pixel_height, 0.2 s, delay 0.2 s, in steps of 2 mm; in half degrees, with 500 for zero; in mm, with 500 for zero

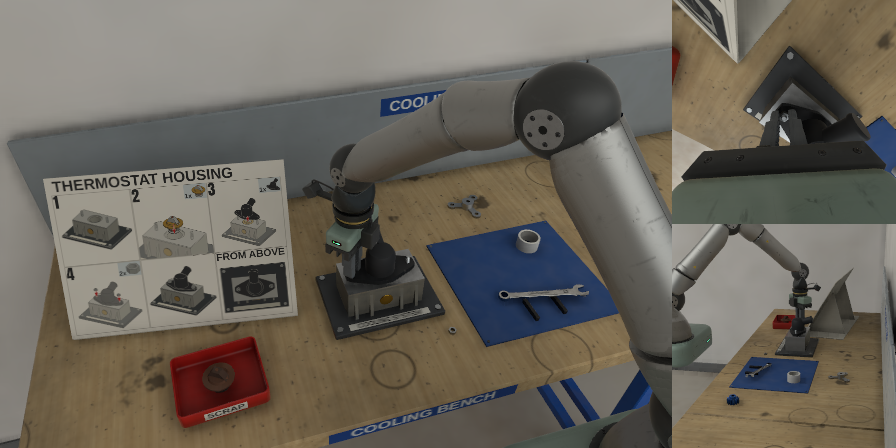R 23 705 684, 0 100 0, 50 0 87, 12. Camera 1657, -1 66 75, 100 1 0

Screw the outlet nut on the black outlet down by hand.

R351266476500500500515
